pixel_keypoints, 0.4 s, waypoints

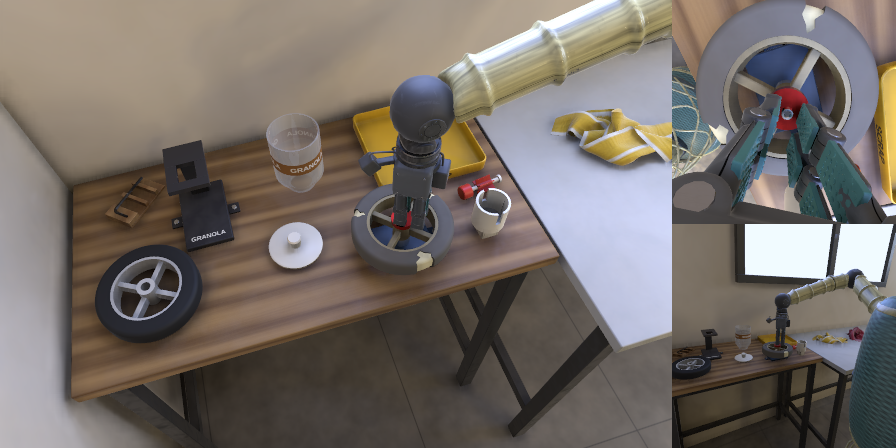R 127 -20 869, 6 57 82, 30 -79 53, 19. Camera 1612, -6 -56 -82

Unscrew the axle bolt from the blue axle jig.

R575416496560492504580479489
